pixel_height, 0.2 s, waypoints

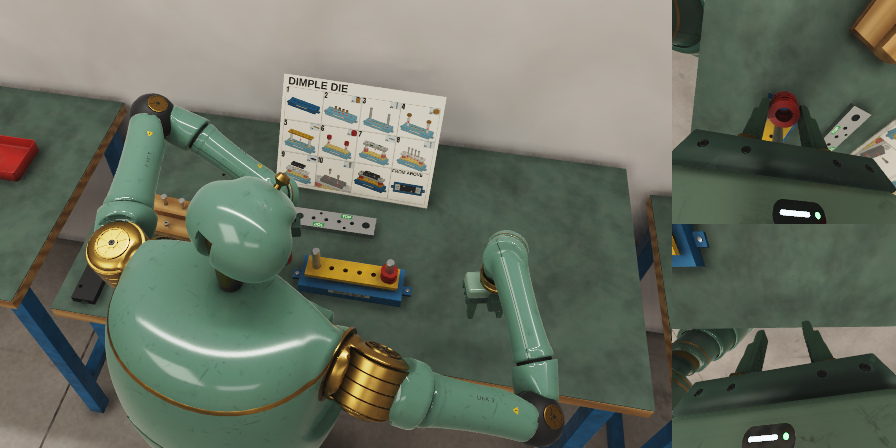R 314 1181 678, 0 100 0, 100 0 3, 49. L -119 1226 860, 0 100 0, -6 0 100, 39. Base. Camera 1352, 0 79 61, 100 0 0

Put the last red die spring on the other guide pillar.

R484311172500501500500 L297242156500513500490 B500499499
